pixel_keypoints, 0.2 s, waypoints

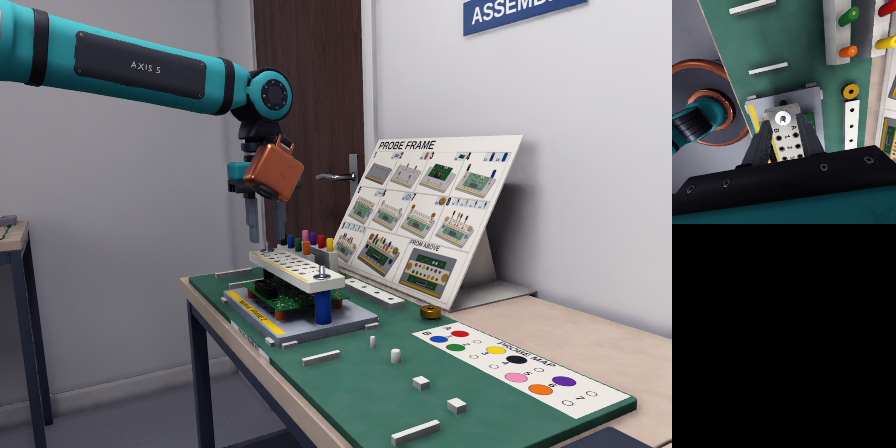R -115 16 871, 3 99 16, 87 -10 48, 34. Camera 265, -3 -99 -16

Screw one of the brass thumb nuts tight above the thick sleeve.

R437390506427500498453493513
